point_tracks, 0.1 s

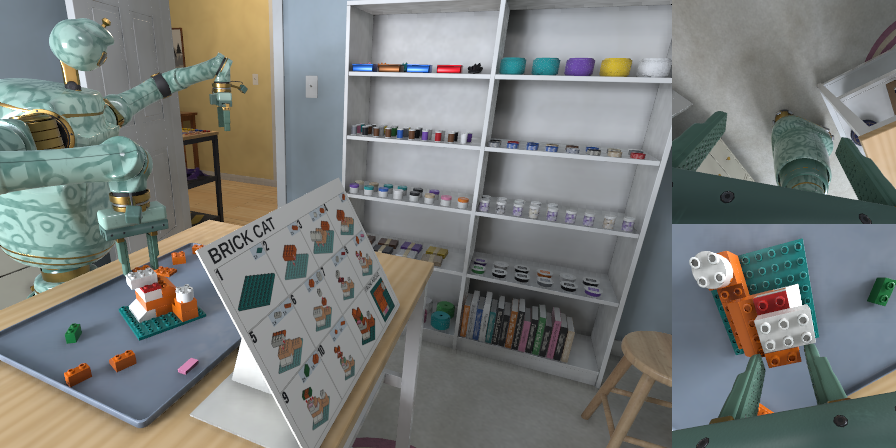R -387 83 817, -2 94 33, -75 20 -62, 40. L -420 -369 1551, -3 94 34, 42 32 -85, 110. Base. Camera 462, 2 -94 -34
0: (131.0, 207.1, 0.777)
1: (155.3, 261.1, 0.836)
2: (123.3, 269.3, 0.798)
10: (221.3, 91.2, 1.510)
11: (226.6, 126.9, 1.496)
12: (220.1, 122.7, 1.607)
base: (0.000, 0.000, 0.000)

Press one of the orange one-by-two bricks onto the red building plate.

0: (129.6, 203.6, 0.773)
1: (155.5, 257.8, 0.833)
2: (120.5, 266.5, 0.792)
10: (221.3, 91.2, 1.511)
11: (226.6, 126.9, 1.496)
12: (220.0, 122.7, 1.607)
